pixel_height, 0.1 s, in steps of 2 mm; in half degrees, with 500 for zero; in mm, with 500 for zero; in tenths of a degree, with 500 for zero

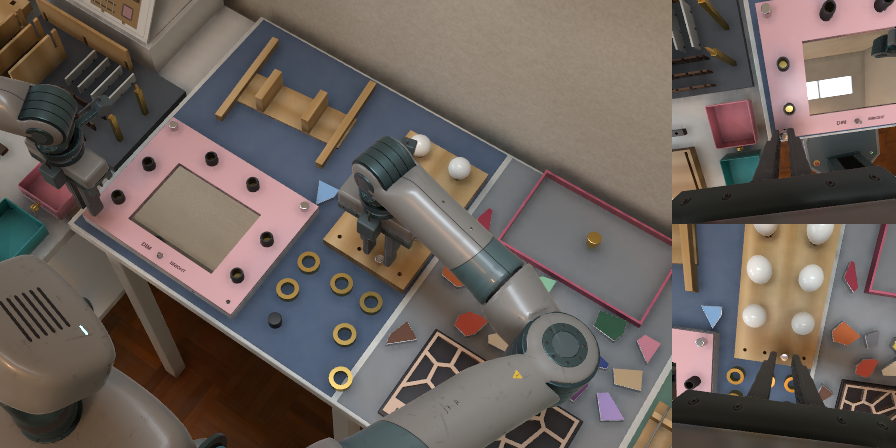R 49 1391 690, 0 100 1, 82 0 -58, 28. L -429 1387 780, -1 100 0, 82 1 -58, 14. Base. Camera 2226, -1 88 47, 100 2 0

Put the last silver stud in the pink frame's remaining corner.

R379252416 L089202420500500500493 B500500500
